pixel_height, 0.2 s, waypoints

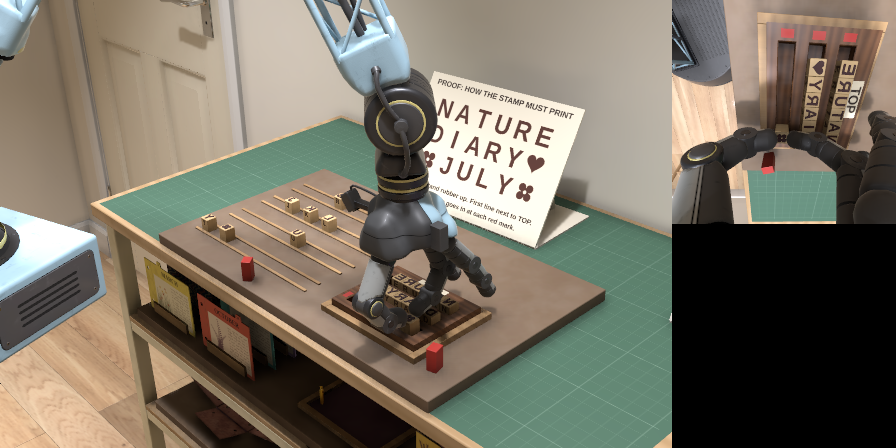R 61 640 981, 3 100 1, 76 -3 65, 10, tips 0 -20 158, 30 112 166, 0 13 160, -30 113 167. Camera 695, -2 46 89, 100 5 0

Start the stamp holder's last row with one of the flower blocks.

R409319050500500500490t500501499i500500500m500498498r500501499
